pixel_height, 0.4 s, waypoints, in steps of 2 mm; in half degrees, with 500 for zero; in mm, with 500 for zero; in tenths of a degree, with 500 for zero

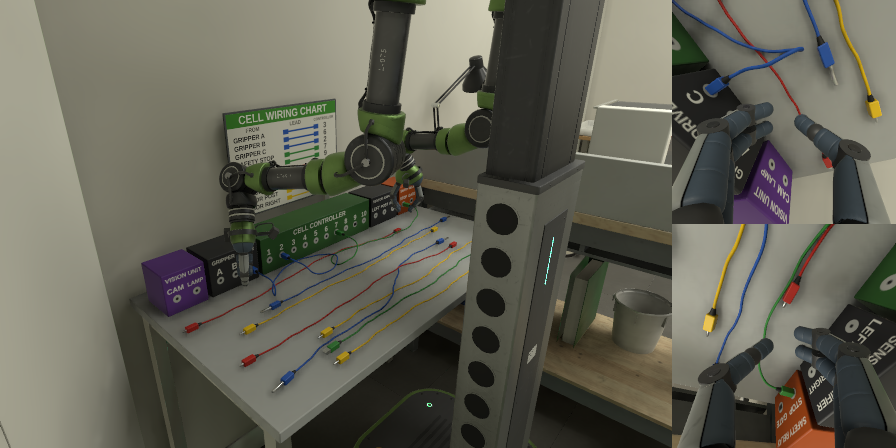R 228 518 1416, -7 99 9, -98 -9 18, 23, tips 0 -20 146, 12 19 147, -12 20 146. L -233 520 949, -7 99 12, 18 13 -97, 23, tips 0 20 145, 12 -20 147, -12 -19 146. Base. Camera 1397, -1 38 93, 100 2 0

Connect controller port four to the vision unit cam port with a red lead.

R398213433500553506501t500500500i500501500m500500500 L184305433501450500501t500501500i500500500m500500500 B500500500
